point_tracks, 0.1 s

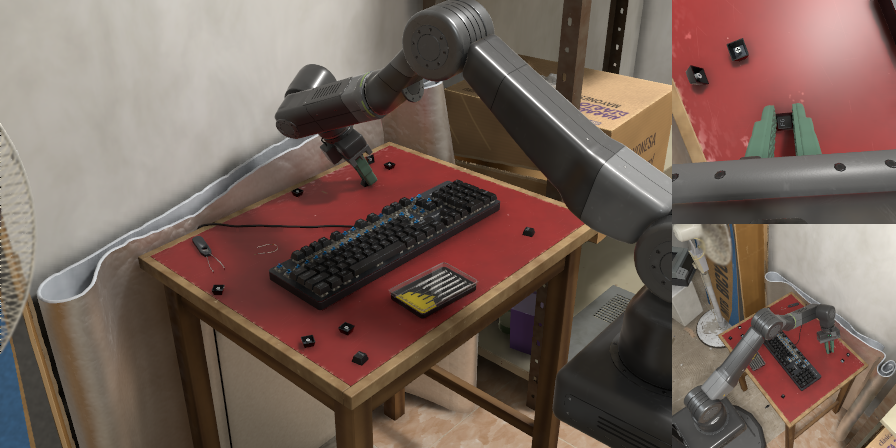R 62 -95 1565, 47 65 60, 43 43 -80, 16. Base. Camera 710, -5 -87 -49
0: (338.0, 130.9, 1.493)
1: (362.2, 171.3, 1.579)
2: (370.6, 178.2, 1.551)
base: (0.000, 0.000, 0.000)

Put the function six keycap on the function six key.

0: (338.3, 130.3, 1.492)
1: (362.8, 171.0, 1.578)
2: (370.5, 177.3, 1.552)
